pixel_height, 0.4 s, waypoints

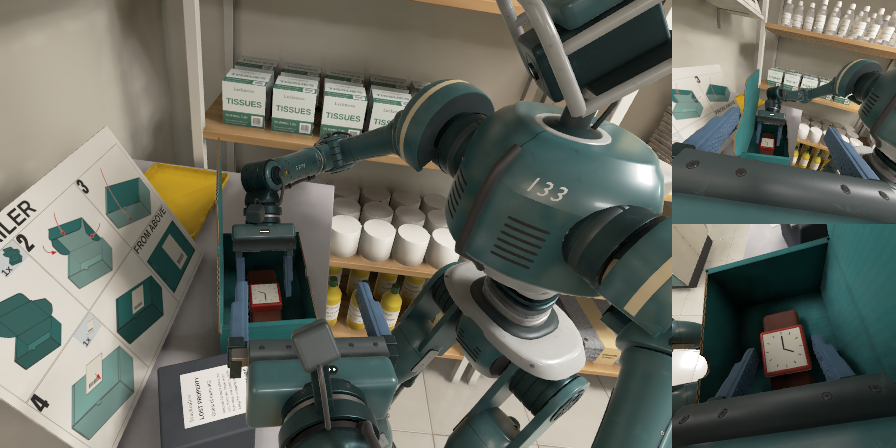R -55 549 540, 15 74 -65, -98 0 -22, 70. L 9 299 292, -17 7 98, 99 4 17, 110. Base. Camera 590, 8 58 81, 99 -13 0

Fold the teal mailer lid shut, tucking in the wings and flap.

R275251122500500500500 L304296291
